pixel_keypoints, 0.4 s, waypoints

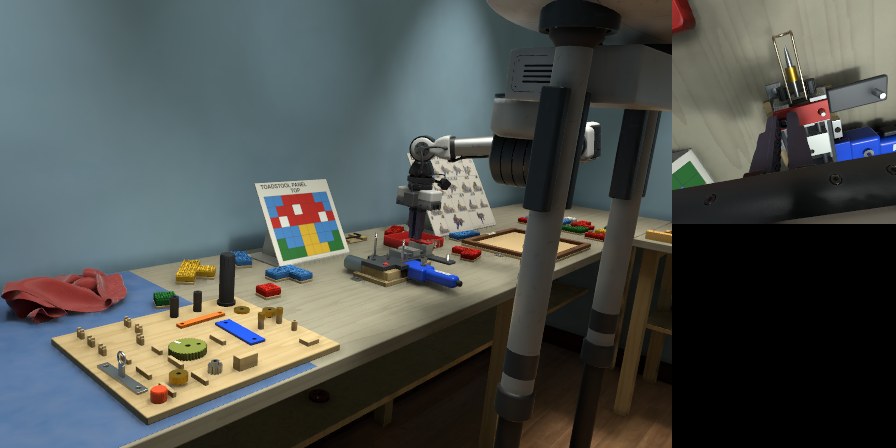R 208 27 1457, -7 98 20, 70 19 -69, 8. Base. Camera 397, 7 -98 -20

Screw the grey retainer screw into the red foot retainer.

R582445500571510505584515497 B500500500
